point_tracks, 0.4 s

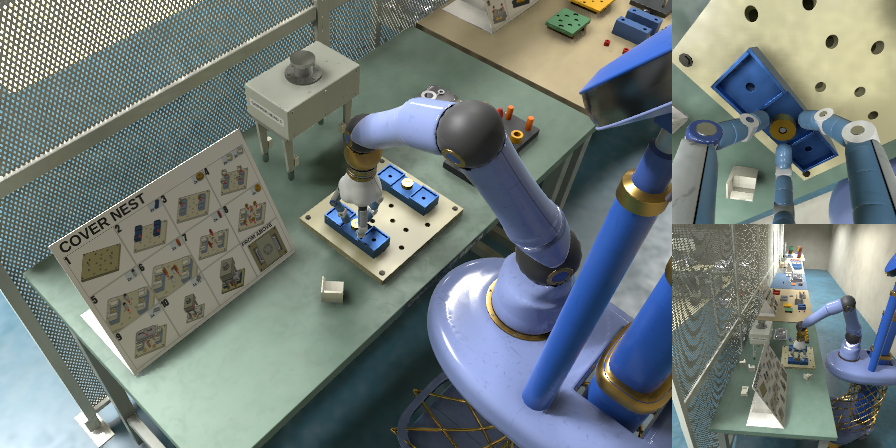R 47 -5 1427, -2 66 75, 92 30 -23, 35, tips 0 -25 146, 21 12 146, -23 13 147. Base. Camera 1146, 0 -65 -76
0: (359.7, 181.7, 1.337)
1: (345.0, 216.9, 1.434)
2: (368.7, 224.6, 1.421)
3: (0.000, -0.025, 0.146)
4: (0.021, 0.012, 0.146)
5: (-0.023, 0.013, 0.147)
base: (0.000, 0.000, 0.000)

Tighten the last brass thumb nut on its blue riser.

0: (358.4, 179.7, 1.334)
1: (343.6, 221.3, 1.419)
2: (368.8, 218.1, 1.427)
3: (0.000, -0.026, 0.147)
4: (0.022, 0.013, 0.146)
5: (-0.022, 0.012, 0.146)
